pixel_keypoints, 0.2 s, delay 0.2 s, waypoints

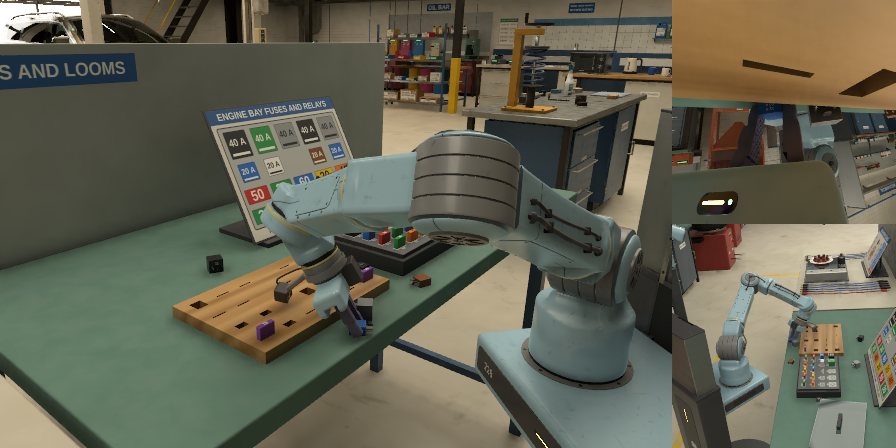R 31 149 836, 47 85 24, 9 -32 94, 22. Base. Camera 429, 0 -95 -33

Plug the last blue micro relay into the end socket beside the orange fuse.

R482530493518634499519618489 B500501500
